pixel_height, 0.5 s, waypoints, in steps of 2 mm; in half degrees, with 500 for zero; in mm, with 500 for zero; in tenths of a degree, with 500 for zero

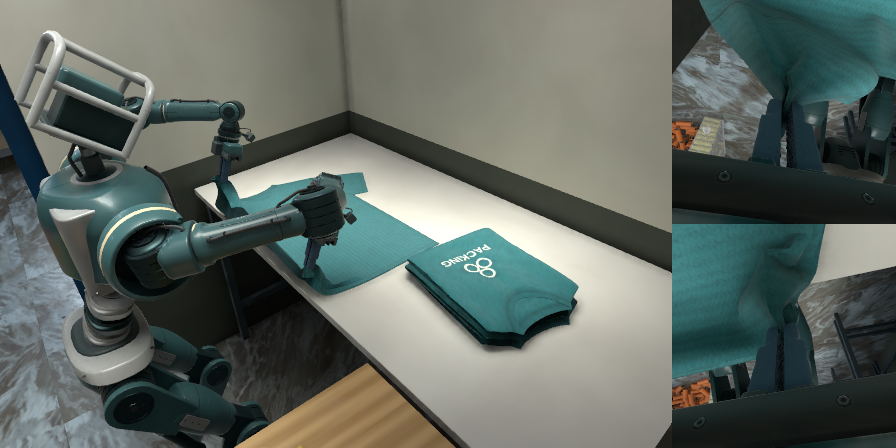R -134 747 1005, -32 92 -23, 60 0 -80, 4. L -409 653 1346, -29 93 -21, 59 0 -81, 7. Base. Camera 1640, -5 53 84, 100 9 0

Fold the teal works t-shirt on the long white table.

R313259448498500503499 L229173496499500502501 B500500500
